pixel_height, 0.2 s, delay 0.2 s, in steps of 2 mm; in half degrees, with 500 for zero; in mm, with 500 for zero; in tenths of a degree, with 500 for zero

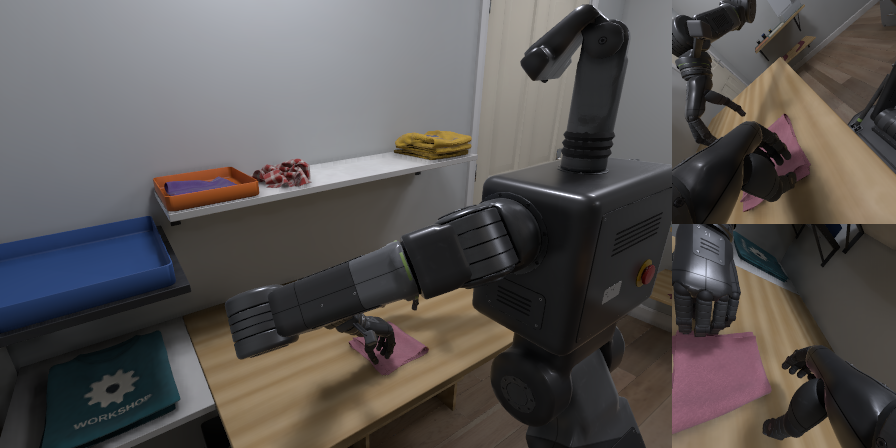R 158 625 962, -7 100 1, -98 -7 19, 78, tips 15 0 124, 21 93 126, 4 93 125, -13 93 122, -27 92 108. L 85 665 786, 7 100 7, -83 9 -55, 18, tips 15 -31 124, 21 -64 125, 4 -63 125, -13 -63 122, -27 -66 109. Base. Camera 1493, -2 35 94, 100 5 0

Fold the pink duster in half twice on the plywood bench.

R396306433500518498488t501509500i500494500m500495500r500495500l499498501 L367353426503478495521t500511500i500490500m500489500r500489500l500489500 B500500500
